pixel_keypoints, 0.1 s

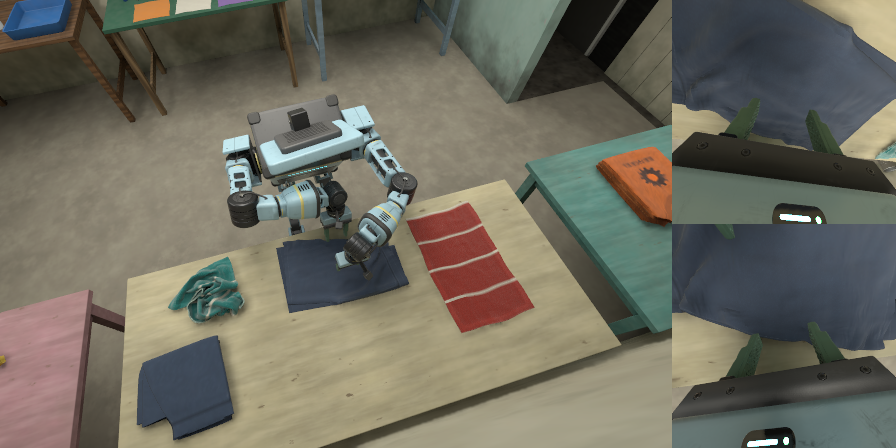R 2 45 1254, 2 72 69, -93 27 -25, 65. L 44 152 1188, -12 39 91, -94 26 -24, 65. Base. Camera 2000, -4 -50 -86

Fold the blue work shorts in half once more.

R499482500 L516545500 B501504499
